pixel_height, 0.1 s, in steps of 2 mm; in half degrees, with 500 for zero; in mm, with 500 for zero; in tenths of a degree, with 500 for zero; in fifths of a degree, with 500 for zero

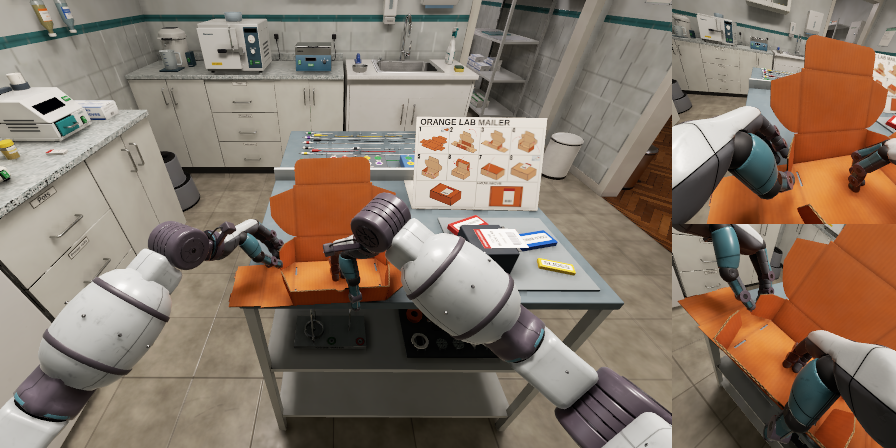R 25 573 487, 1 98 -21, -32 20 93, 95, tips 22 0 154, 30 115 155, 6 116 153. L -150 549 569, 65 76 6, 8 1 -100, 24, tips 21 -36 153, 30 -80 155, 6 -80 154. Base. Head 0 38. Camera 1457, 0 62 79, 100 0 0

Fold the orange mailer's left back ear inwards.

R346289438496500500504t500498500i500504500m500503502 L285255456500501500499t500500501i500501500m500500500 B500500500
